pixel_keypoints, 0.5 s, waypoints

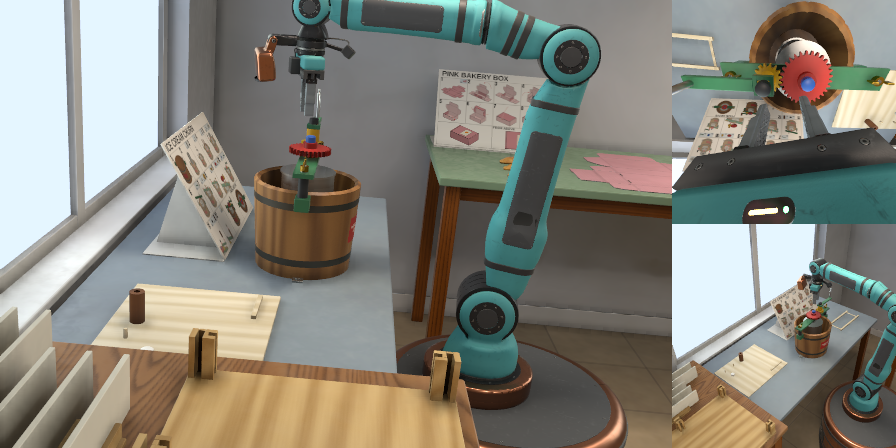R -66 -261 1701, -8 95 32, 21 33 -92, 43. Base. Camera 645, 8 -95 -31

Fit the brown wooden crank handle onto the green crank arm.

R416298412410380414418391413
